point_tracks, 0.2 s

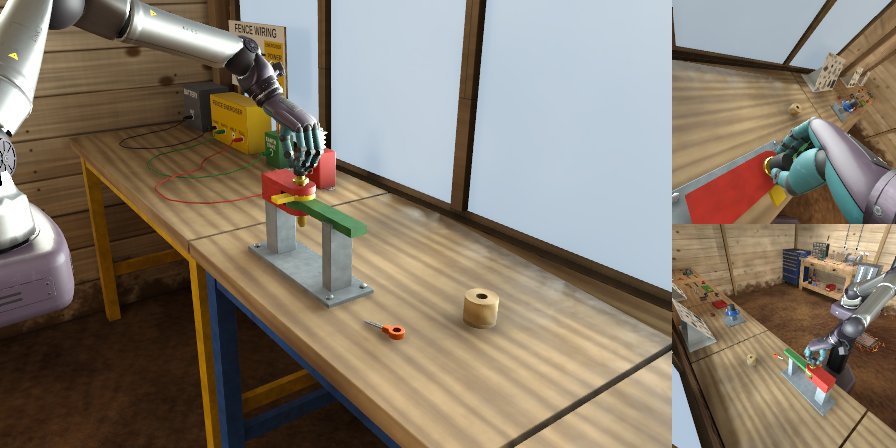R -70 -125 1221, 1 93 38, 93 13 -34, 20, tips 15 27 124, 21 62 125, 3 63 125, -13 56 122, -27 59 109. Base. Camera 1381, 0 -93 -38
0: (298.4, 102.0, 1.176)
1: (291.3, 160.5, 1.228)
2: (309.4, 162.3, 1.215)
3: (0.015, 0.027, 0.124)
4: (0.021, 0.062, 0.125)
5: (0.003, 0.063, 0.125)
6: (-0.013, 0.056, 0.122)
7: (-0.027, 0.059, 0.109)
base: (0.000, 0.000, 0.000)

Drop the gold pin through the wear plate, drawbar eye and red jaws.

0: (298.5, 104.0, 1.177)
1: (294.7, 162.8, 1.227)
2: (306.1, 164.0, 1.218)
3: (0.016, 0.047, 0.118)
4: (0.020, 0.052, 0.122)
5: (0.004, 0.053, 0.121)
